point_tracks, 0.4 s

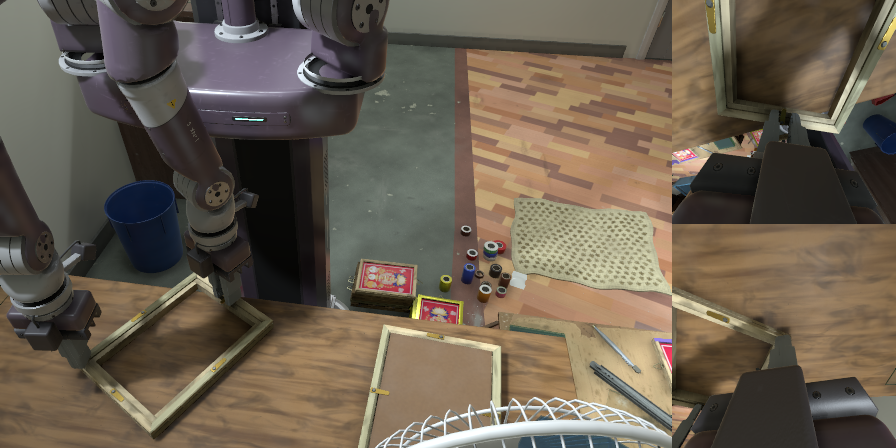R -375 193 765, 0 74 67, -100 -2 3, 0. L -178 110 855, 0 75 66, -79 -41 46, 16. Camera 684, -1 -75 -67
0: (48.0, 302.2, 0.684)
1: (85.2, 355.2, 0.764)
2: (71.7, 354.8, 0.765)
10: (214.8, 236.8, 0.776)
11: (218.4, 285.3, 0.864)
12: (233.9, 295.7, 0.847)

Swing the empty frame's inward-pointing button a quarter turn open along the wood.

0: (49.6, 304.3, 0.688)
1: (86.7, 356.6, 0.768)
2: (73.3, 356.2, 0.768)
10: (215.1, 238.1, 0.776)
11: (220.2, 287.4, 0.862)
12: (232.6, 295.9, 0.849)
